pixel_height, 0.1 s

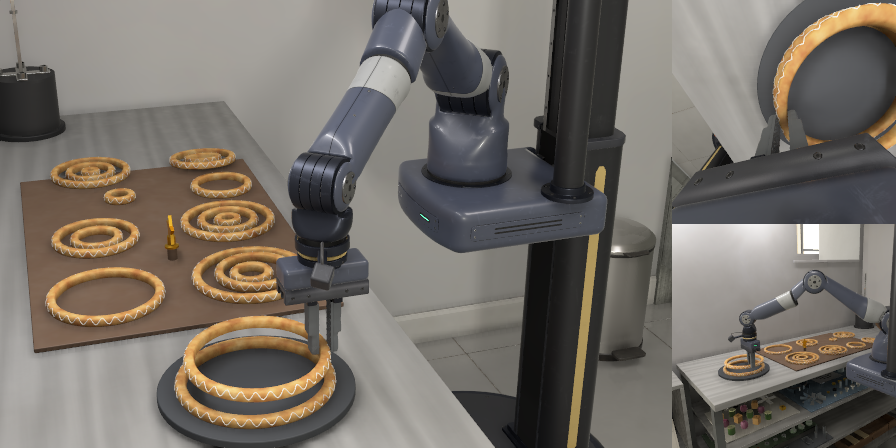R -19 663 1159, 0 100 0, -95 0 -30, 15. Base. Camera 725, 0 39 92, 100 0 0

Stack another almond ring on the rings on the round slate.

R322342060500500500486 B500500500
